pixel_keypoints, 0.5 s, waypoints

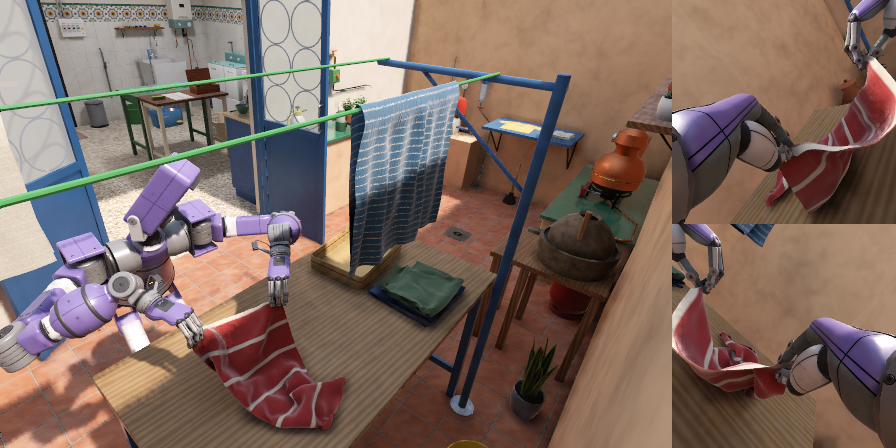R -371 300 1027, 39 87 31, 85 -21 -49, 0, tips 18 49 121, 23 57 125, 4 53 124, -12 51 122. L -180 233 1157, 1 100 6, -11 -6 99, 0, tips 17 -47 122, 22 -57 125, 5 -52 123, -13 -50 121. Base. Camera 995, 4 -87 -50

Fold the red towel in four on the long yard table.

R322582450350639442355637441t503528482i496476489m500492495r500500500 L431518480435580464435580464t503469481i497524489m500506497r500500500 B500500500
